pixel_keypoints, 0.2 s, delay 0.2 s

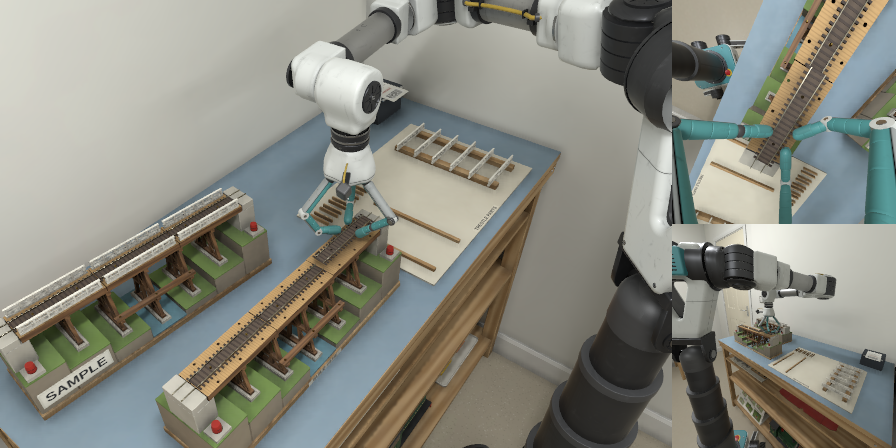R 21 28 1002, 0 76 65, -80 -40 46, 27, tips 0 -23 166, 15 11 165, -14 11 165. Base. Camera 817, 0 -75 -66

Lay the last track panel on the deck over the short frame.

R513449507518534511504523504t500507497i497496498m503495498 B500500500
